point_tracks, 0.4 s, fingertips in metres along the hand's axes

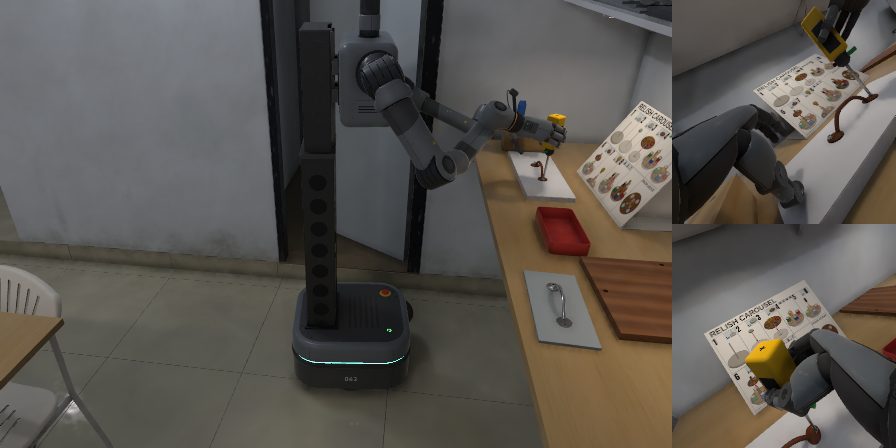R 708 -291 1604, 73 16 66, 58 35 -73, 36, tips 23 19 123, 26 72 124, 6 71 124, -15 70 121. L 737 -295 1861, 51 86 1, -60 34 72, 71, tips 16 -2 121, 27 -89 125, 6 -89 125, -13 -40 67. Base. Camera 702, -1 -88 -48
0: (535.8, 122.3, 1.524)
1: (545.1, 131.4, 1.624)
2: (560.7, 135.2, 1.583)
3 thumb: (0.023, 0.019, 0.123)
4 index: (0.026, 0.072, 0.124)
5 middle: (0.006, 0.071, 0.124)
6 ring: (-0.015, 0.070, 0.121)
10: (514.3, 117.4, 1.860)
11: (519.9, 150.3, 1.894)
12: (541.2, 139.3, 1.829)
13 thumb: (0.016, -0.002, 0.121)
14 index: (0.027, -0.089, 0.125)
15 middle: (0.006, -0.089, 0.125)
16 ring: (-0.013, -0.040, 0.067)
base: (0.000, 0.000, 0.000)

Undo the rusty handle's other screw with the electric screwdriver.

0: (536.3, 125.1, 1.529)
1: (547.0, 135.1, 1.624)
2: (558.5, 138.1, 1.594)
3 thumb: (0.020, 0.049, 0.115)
4 index: (0.025, 0.054, 0.120)
5 middle: (0.006, 0.063, 0.122)
6 ring: (-0.015, 0.067, 0.120)
10: (514.2, 118.9, 1.863)
11: (518.3, 152.3, 1.902)
12: (542.4, 140.1, 1.829)
13 thumb: (0.016, 0.008, 0.119)
15 middle: (0.006, -0.090, 0.125)
